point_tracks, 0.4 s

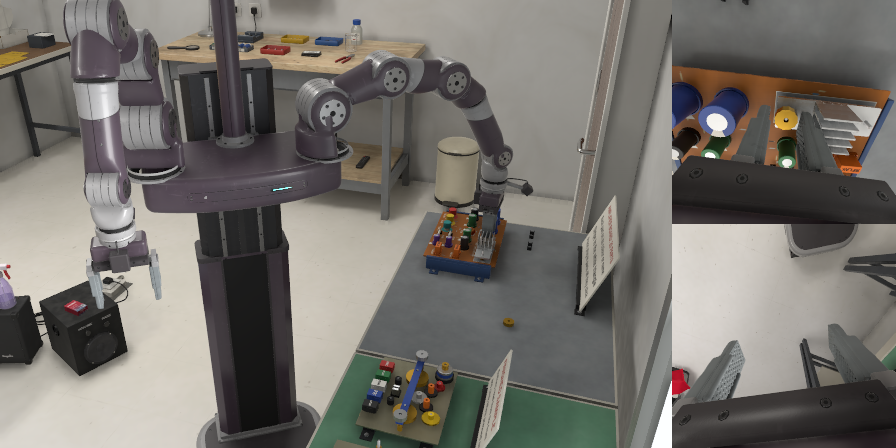R -391 134 1223, 1 88 48, 97 -14 22, 94. L 419 16 1777, 2 88 47, -40 44 -81, 32. Base. Camera 938, -1 -88 -47
0: (117.1, 239.0, 1.166)
1: (96.5, 299.0, 1.210)
2: (159.1, 289.3, 1.235)
10: (491.9, 189.3, 1.720)
11: (485.6, 233.2, 1.756)
12: (489.5, 224.8, 1.798)
base: (0.000, 0.000, 0.000)

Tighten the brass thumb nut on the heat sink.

0: (117.0, 239.0, 1.166)
1: (96.5, 299.1, 1.210)
2: (159.1, 289.3, 1.235)
10: (491.9, 190.3, 1.718)
11: (490.7, 234.4, 1.753)
12: (484.7, 225.3, 1.798)
